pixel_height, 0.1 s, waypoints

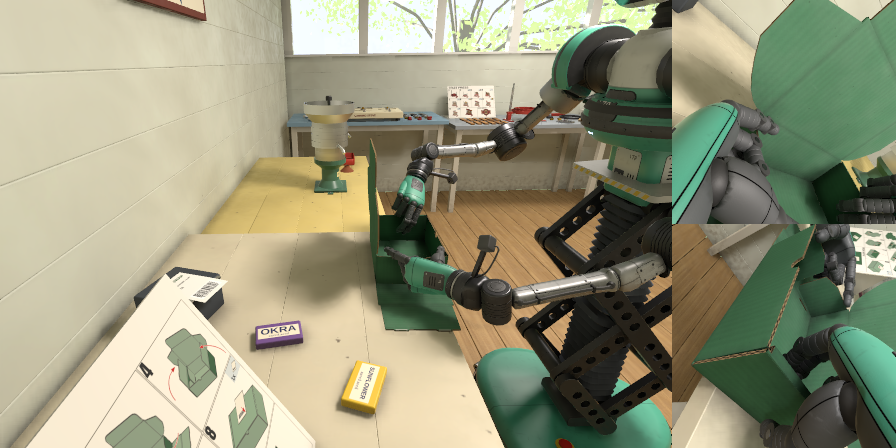R 175 423 963, -43 90 -4, -4 -6 -100, 35, tips 15 22 124, 23 71 125, 7 72 125, -10 41 61, -22 40 54. L 167 388 748, -2 6 100, 100 1 2, 72, tips 15 12 123, 15 -106 124, 6 -43 74, -10 -40 67, -22 -39 60. Base. Camera 470, -1 40 92, 100 1 0

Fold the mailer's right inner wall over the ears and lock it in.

R401218067501502492503t500498501i500501501m500501500r500500504l501499502 L413249082500500500499t500500500i500500501m500500500r500500500l501500500 B500500500
